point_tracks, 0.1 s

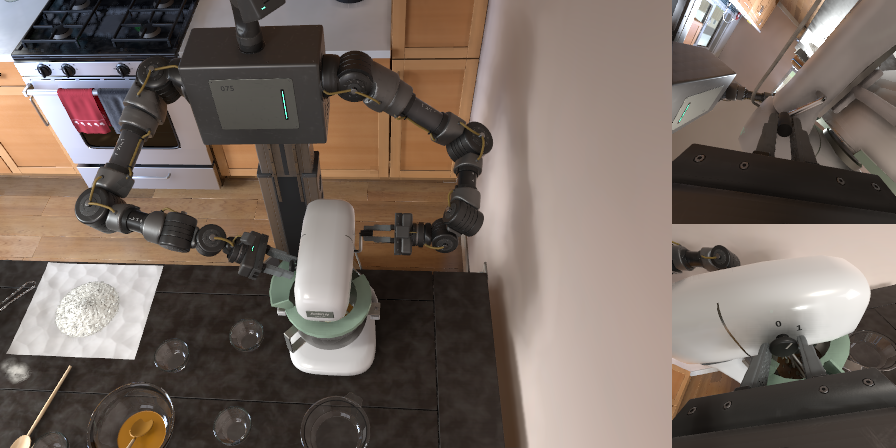R -116 108 1442, 91 33 25, -10 76 -64, 37. L 88 26 1571, -99 -2 11, -4 99 -17, 18. Base. Camera 1547, -6 -62 -78
0: (243.7, 251.0, 1.412)
1: (290.6, 256.8, 1.460)
2: (287.2, 275.1, 1.423)
10: (410.8, 233.5, 1.558)
11: (366.6, 239.1, 1.568)
12: (367.1, 225.6, 1.574)
base: (0.000, 0.000, 0.000)

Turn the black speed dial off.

0: (242.5, 257.4, 1.404)
1: (289.8, 257.3, 1.451)
2: (288.0, 275.0, 1.433)
10: (410.7, 233.8, 1.555)
11: (366.6, 236.5, 1.565)
12: (366.8, 229.2, 1.569)
